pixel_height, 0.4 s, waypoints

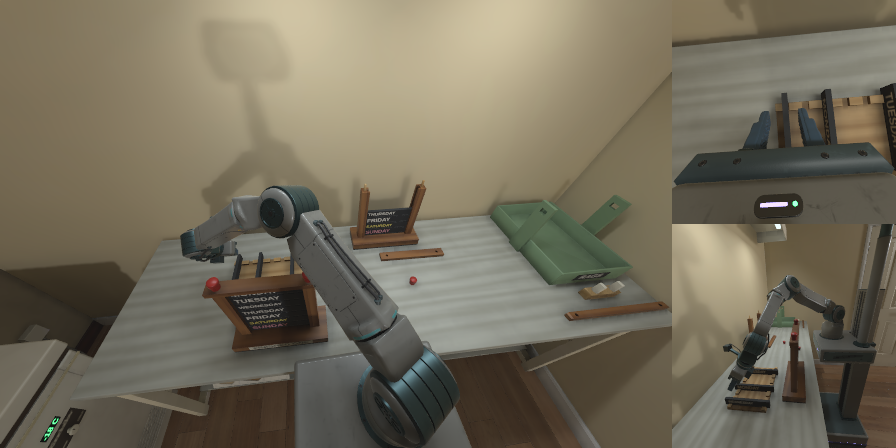R -401 668 519, -6 85 52, 99 0 11, 37. Base. Camera 800, 0 71 71, 100 0 0

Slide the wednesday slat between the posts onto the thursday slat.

R236266038500500500500 B500500500
